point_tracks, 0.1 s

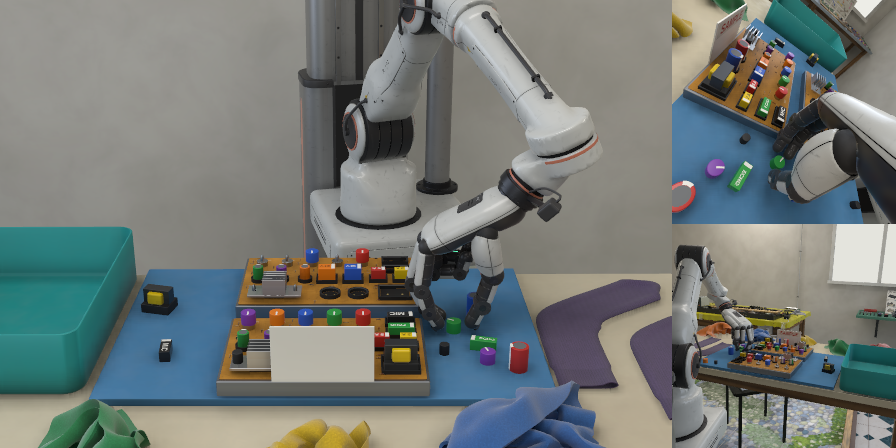R 170 130 1411, 1 93 37, -98 -6 19, 26, tips 21 43 177, 34 90 178, 9 90 178, -14 57 94, -30 55 84. Base. Camera 684, -1 -93 -37
0: (457.0, 236.2, 1.367)
1: (470.4, 315.3, 1.407)
2: (437.9, 312.7, 1.415)
3: (0.021, 0.043, 0.177)
4: (0.034, 0.090, 0.178)
5: (0.009, 0.090, 0.178)
6: (-0.014, 0.057, 0.094)
7: (-0.030, 0.055, 0.084)
base: (0.000, 0.000, 0.000)

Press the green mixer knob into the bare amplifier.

0: (457.3, 237.4, 1.368)
1: (469.8, 316.3, 1.408)
2: (439.4, 313.9, 1.416)
3: (0.021, 0.046, 0.177)
4: (0.034, 0.088, 0.178)
5: (0.009, 0.087, 0.178)
6: (-0.015, 0.057, 0.093)
7: (-0.030, 0.056, 0.084)
